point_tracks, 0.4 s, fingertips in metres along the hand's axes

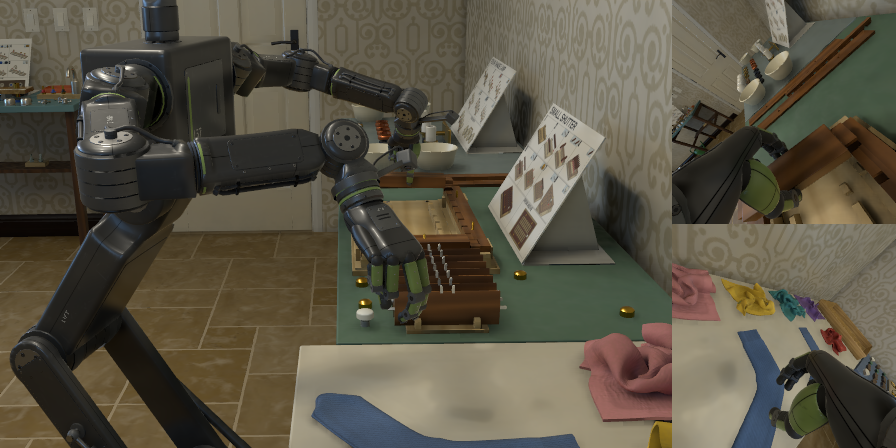R 81 107 1098, 2 95 30, 57 23 -79, 32, tips 15 24 124, 24 70 125, 6 70 125, -10 40 67, -21 39 59. L 181 -119 2082, -4 95 29, -2 29 -96, 44, tips 17 -17 124, 24 -76 125, 7 -76 125, -10 -43 56, -22 -41 51. Base. Camera 588, -2 -95 -30
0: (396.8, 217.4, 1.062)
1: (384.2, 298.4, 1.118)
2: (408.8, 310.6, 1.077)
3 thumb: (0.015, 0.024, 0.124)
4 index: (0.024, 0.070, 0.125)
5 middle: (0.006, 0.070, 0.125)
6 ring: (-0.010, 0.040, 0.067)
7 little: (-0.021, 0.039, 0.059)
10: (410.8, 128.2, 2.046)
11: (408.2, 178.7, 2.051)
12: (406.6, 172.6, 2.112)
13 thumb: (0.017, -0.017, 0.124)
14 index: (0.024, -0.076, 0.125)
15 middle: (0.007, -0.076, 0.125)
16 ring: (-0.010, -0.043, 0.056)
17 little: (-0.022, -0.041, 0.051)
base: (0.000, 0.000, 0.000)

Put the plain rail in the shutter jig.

0: (396.7, 217.4, 1.062)
1: (384.0, 298.3, 1.118)
2: (408.8, 310.7, 1.077)
10: (410.7, 132.1, 2.050)
11: (407.4, 181.7, 2.061)
12: (406.3, 177.0, 2.108)
13 thumb: (0.018, -0.049, 0.115)
14 index: (0.022, -0.059, 0.121)
15 middle: (0.006, -0.060, 0.121)
16 ring: (-0.010, -0.044, 0.055)
17 little: (-0.021, -0.041, 0.051)
